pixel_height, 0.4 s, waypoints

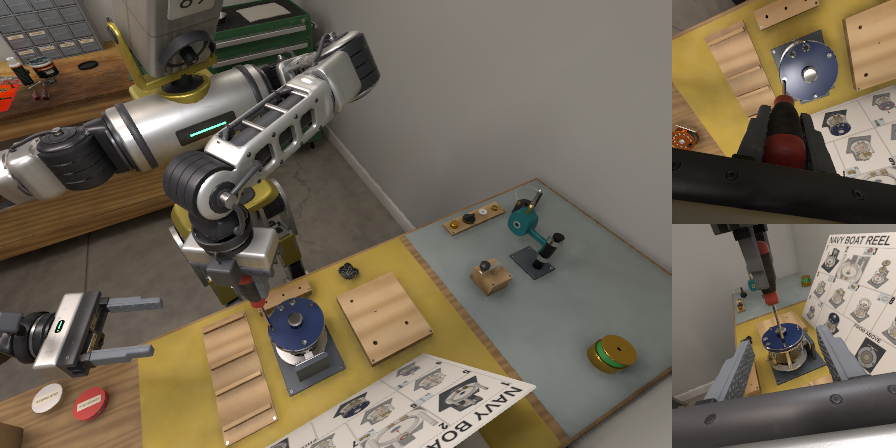R -304 455 209, 97 18 17, 17 0 -98, 66. L -149 431 257, 0 100 0, 99 0 -14, 29. Base. Camera 692, -3 75 66, 100 5 0

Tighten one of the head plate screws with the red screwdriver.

R148325237 L252286262500396500471 B500500500
